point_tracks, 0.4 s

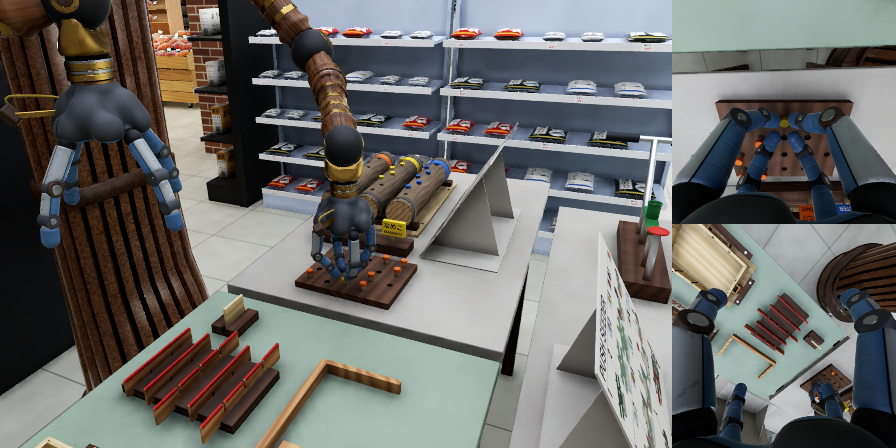R -319 -26 762, 2 91 41, 48 -37 79, 195, tips 0 -110 179, 109 0 179, 0 109 179, -109 0 179. L 20 102 1145, 2 91 41, -95 14 -27, 22, tips 0 22 178, 21 0 177, 0 -20 178, -21 0 177. Base. Camera 621, -2 -91 -41
0: (101.4, 124.7, 0.713)
1: (51.0, 233.4, 0.677)
2: (171.9, 182.7, 0.847)
3: (0.000, -0.110, 0.179)
4: (0.109, 0.000, 0.179)
5: (0.000, 0.109, 0.179)
6: (-0.109, 0.000, 0.179)
10: (343.4, 219.3, 1.096)
11: (335.2, 270.4, 1.140)
12: (353.0, 267.3, 1.151)
13: (0.000, 0.022, 0.178)
14: (0.021, 0.000, 0.177)
15: (0.000, -0.020, 0.178)
16: (-0.021, 0.000, 0.177)
base: (0.000, 0.000, 0.000)

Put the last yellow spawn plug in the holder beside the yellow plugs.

0: (101.4, 124.6, 0.713)
1: (51.1, 233.3, 0.677)
2: (172.0, 182.7, 0.848)
10: (343.5, 226.3, 1.103)
11: (336.4, 276.8, 1.147)
12: (352.3, 273.9, 1.157)
13: (0.000, 0.018, 0.179)
14: (0.018, 0.000, 0.179)
15: (0.000, -0.018, 0.179)
16: (-0.019, 0.000, 0.179)
